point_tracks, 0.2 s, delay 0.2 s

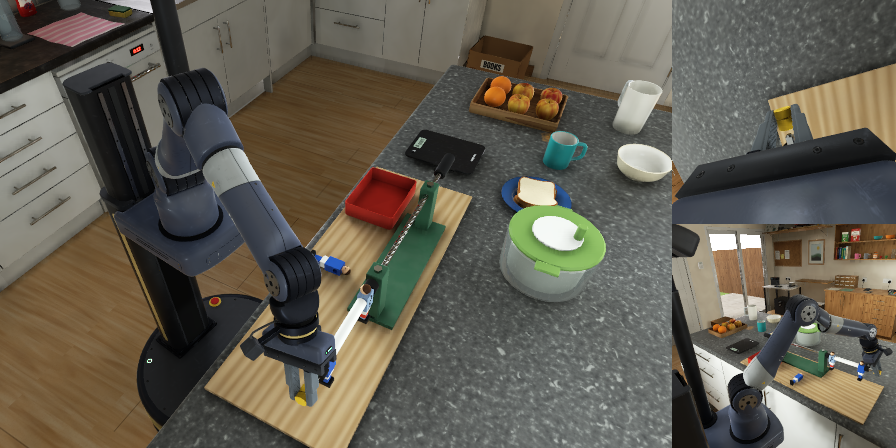R -54 282 803, 5 93 37, -86 -15 49, 23. Base. Camera 899, 1 -73 -69
0: (296.7, 332.1, 0.758)
1: (313.0, 397.0, 0.793)
2: (291.8, 388.8, 0.813)
base: (0.000, 0.000, 0.000)

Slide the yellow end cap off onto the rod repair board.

0: (294.4, 334.0, 0.755)
1: (305.5, 396.5, 0.796)
2: (295.3, 392.9, 0.805)
